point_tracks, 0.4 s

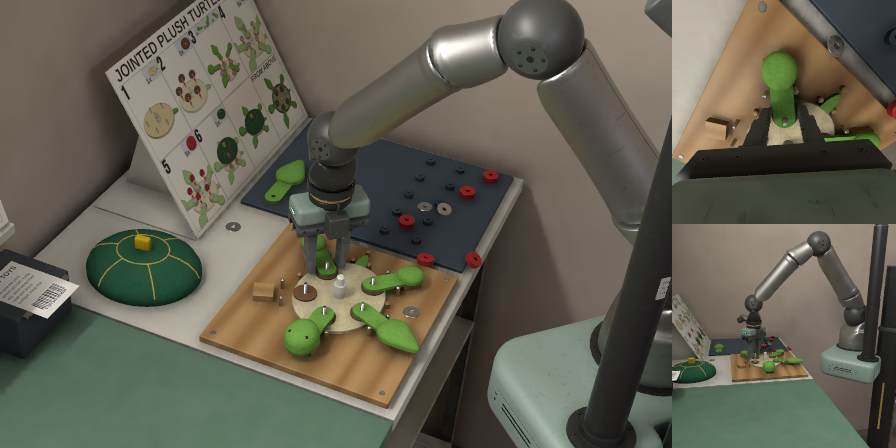R -16 57 1701, -6 79 61, 94 -16 30, 37. Base. Camera 1104, 6 -79 -61
0: (329.2, 196.6, 1.629)
1: (306.6, 263.5, 1.693)
2: (342.1, 257.2, 1.710)
base: (0.000, 0.000, 0.000)

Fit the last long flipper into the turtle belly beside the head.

0: (329.5, 193.6, 1.625)
1: (305.2, 260.8, 1.689)
2: (344.0, 254.3, 1.707)
